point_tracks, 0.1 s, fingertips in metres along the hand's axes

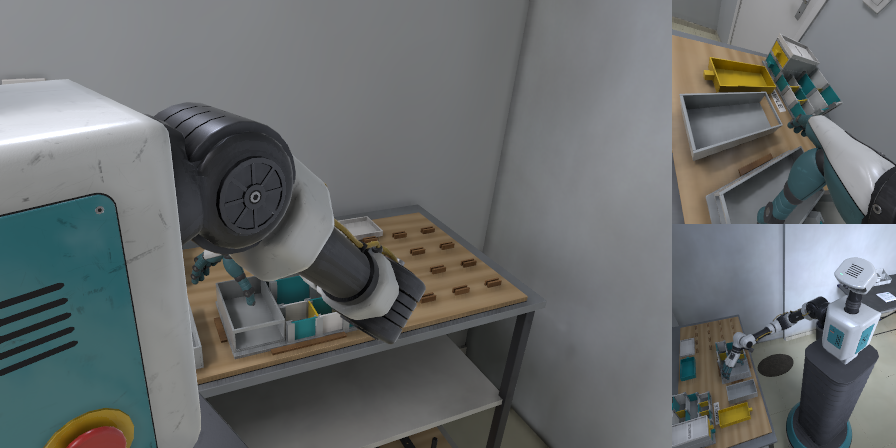R -226 134 1013, -6 90 44, -87 -26 42, 96, tips 15 -22 118, 21 116 118, 4 117 119, -13 117 115, -28 111 97. Base. Camera 692, 3 -89 -44
0: (219.8, 237.1, 0.960)
1: (245.4, 299.3, 0.989)
2: (200.6, 280.9, 1.037)
3 thumb: (0.015, -0.022, 0.118)
4 index: (0.021, 0.116, 0.118)
5 middle: (0.004, 0.117, 0.119)
6 ring: (-0.013, 0.117, 0.115)
7 little: (-0.028, 0.111, 0.097)
base: (0.000, 0.000, 0.000)

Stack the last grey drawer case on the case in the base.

0: (214.1, 238.2, 0.955)
1: (236.2, 303.1, 0.976)
2: (199.5, 279.9, 1.041)
3 thumb: (0.015, -0.021, 0.118)
5 middle: (0.004, 0.116, 0.119)
7 little: (-0.028, 0.114, 0.095)
